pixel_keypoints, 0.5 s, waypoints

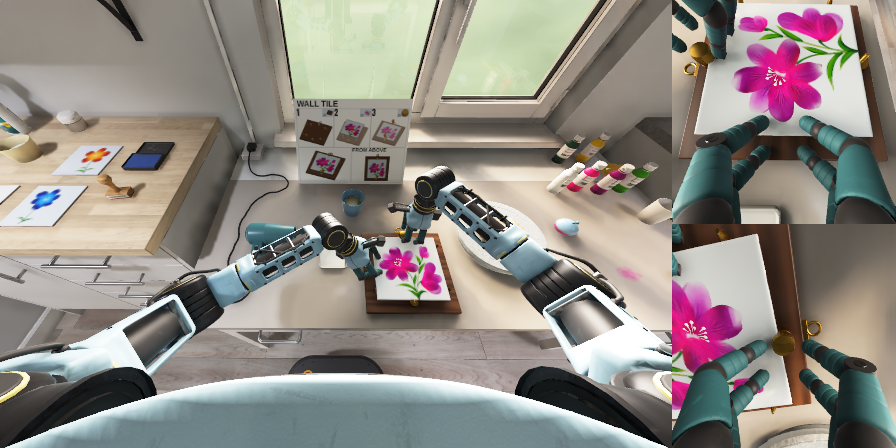R 235 31 711, 1 57 82, 17 -81 57, 35, tips 18 -25 131, 19 26 131, -19 25 131, -19 -25 131. L 108 121 663, 56 48 68, 0 82 -57, 30, tips 19 23 131, 19 -23 131, -19 -23 131, -19 23 131. Base. Head 0 55. Camera 653, 0 -57 -82

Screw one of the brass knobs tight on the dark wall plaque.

R579469520577509530559501505t500500500i500500500m500500500r500500500 L515537510535570512534552504i500500500m500498501r500499500 B500500500 E501500
